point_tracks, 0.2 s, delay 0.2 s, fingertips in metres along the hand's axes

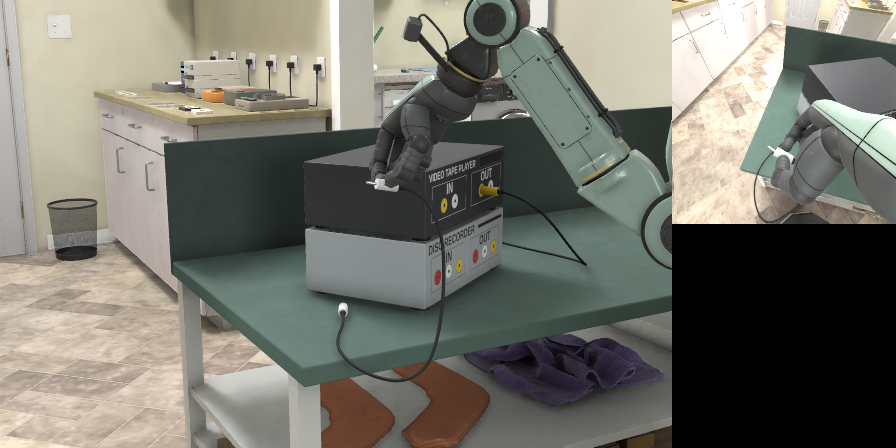R 68 -45 1175, -32 94 -14, -34 2 94, 1, tips 23 41 128, 25 68 131, 8 54 76, -13 52 67. Base. Camera 440, -2 -98 -22
0: (413.7, 106.1, 1.192)
1: (389.1, 188.7, 1.165)
2: (382.9, 189.6, 1.185)
3 thumb: (0.023, 0.041, 0.128)
4 index: (0.025, 0.068, 0.131)
5 middle: (0.008, 0.054, 0.076)
6 ring: (-0.013, 0.052, 0.067)
base: (0.000, 0.000, 0.000)

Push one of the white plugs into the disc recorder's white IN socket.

0: (462.2, 142.4, 1.248)
1: (437.2, 221.1, 1.222)
2: (434.7, 222.9, 1.241)
3 thumb: (0.025, 0.051, 0.123)
4 index: (0.026, 0.059, 0.126)
